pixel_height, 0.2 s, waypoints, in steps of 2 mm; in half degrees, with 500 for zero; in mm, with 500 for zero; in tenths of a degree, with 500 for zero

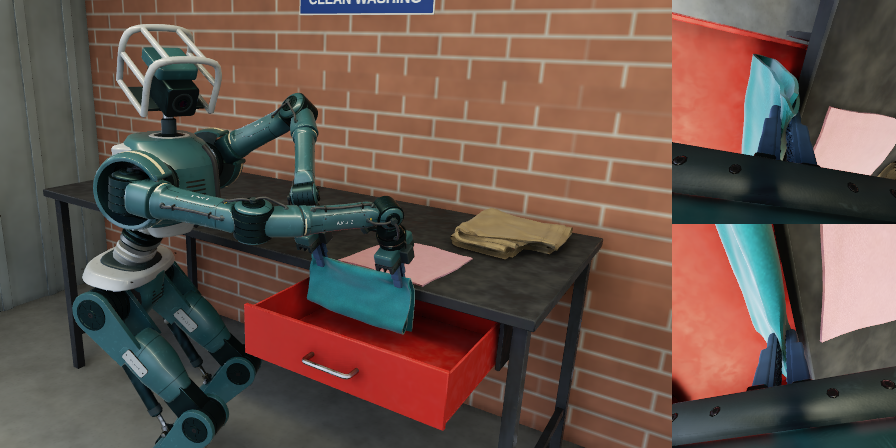R 171 549 1355, 22 92 33, 51 -40 76, 7. L -22 548 1484, 22 92 33, 52 -39 76, 8. Base. Camera 1377, 1 29 96, 100 -3 0

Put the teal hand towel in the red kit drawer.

R399284408501500499499 L322263409501499499499 B500500500
